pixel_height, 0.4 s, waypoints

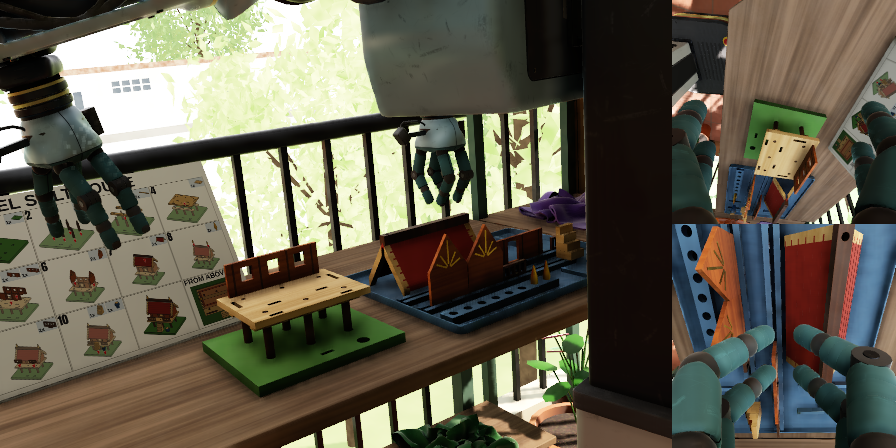R 162 228 1110, -1 100 -1, -53 0 85, 13, tips 18 -15 131, 19 15 131, -19 15 131, -19 -14 131. L -288 140 718, 14 98 16, -73 0 68, 112, tips 19 66 131, 19 -66 131, -19 -66 131, -19 66 131. Base. Camera 398, -2 23 97, 99 11 0

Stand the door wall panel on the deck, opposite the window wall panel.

R511224088500500499501t500501500i500500500m500500500r500500500 L095224258500500500499i500500500m500500500r500501500 B500500500
